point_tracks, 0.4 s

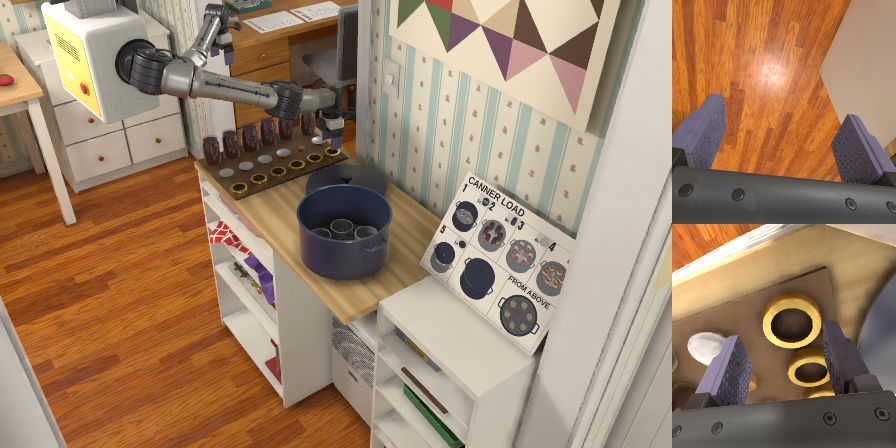R -15 -295 2295, 0 79 62, 43 56 -71, 64. L -451 -661 2565, 0 79 62, 66 46 -60, 94. Base. Camera 2083, 0 -79 -62
0: (330.6, 109.4, 2.221)
1: (325.8, 134.2, 2.325)
2: (335.7, 145.3, 2.265)
10: (217.6, 26.5, 2.492)
11: (229.1, 60.6, 2.531)
12: (213.2, 51.6, 2.599)
base: (0.000, 0.000, 0.000)

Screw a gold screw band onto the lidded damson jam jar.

0: (331.3, 112.8, 2.222)
1: (326.6, 137.5, 2.327)
2: (336.5, 148.7, 2.267)
10: (217.7, 26.5, 2.492)
11: (229.1, 60.6, 2.532)
12: (213.2, 51.6, 2.599)
